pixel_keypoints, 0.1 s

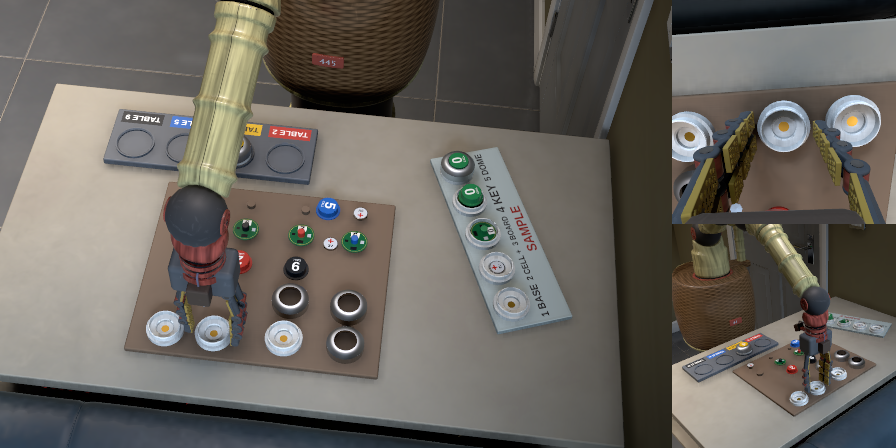R -187 152 1603, -2 59 81, -99 -13 7, 61. Base. Camera 1426, 2 -59 -80

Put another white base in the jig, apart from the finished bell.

R370585501403654501351643501 B500500500
